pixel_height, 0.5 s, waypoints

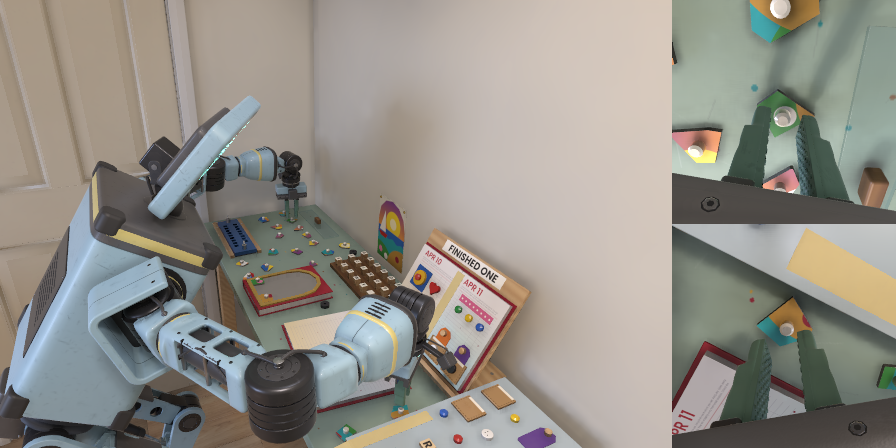R 141 716 722, 0 100 0, -43 0 -90, 21. L -163 738 1664, 0 100 0, 97 0 26, 21. Base. Camera 769, 0 42 91, 100 -1 0

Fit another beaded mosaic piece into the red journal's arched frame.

R401393053 L291216019501500500500 B500500500
